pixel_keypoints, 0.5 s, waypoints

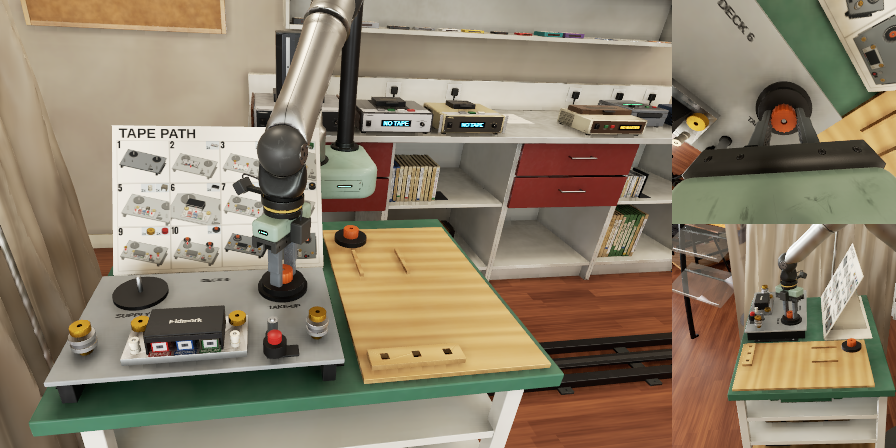R -93 87 770, -5 89 45, 45 -38 81, 33. Base. Camera 509, 5 -89 -45

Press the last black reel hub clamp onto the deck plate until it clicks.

R446476497436582489457555505 B500500500
